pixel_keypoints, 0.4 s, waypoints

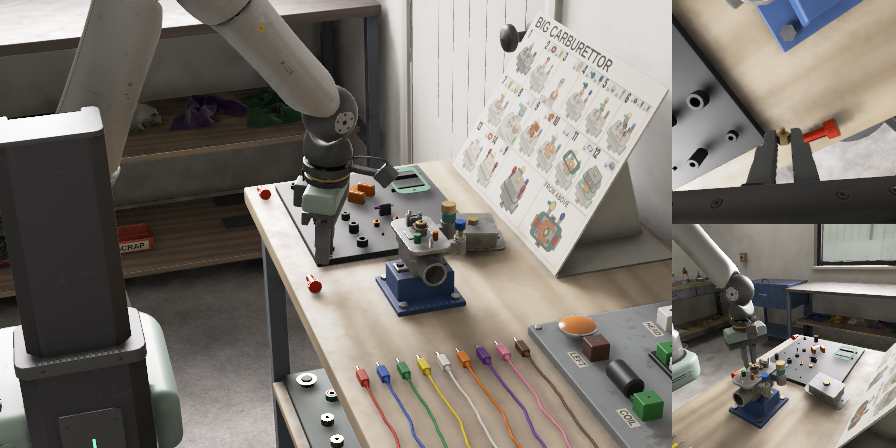R -18 41 1642, -4 86 50, -21 49 -85, 13. Camera 1649, -3 -90 -44

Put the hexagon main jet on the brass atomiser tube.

R531424462512499477503515482
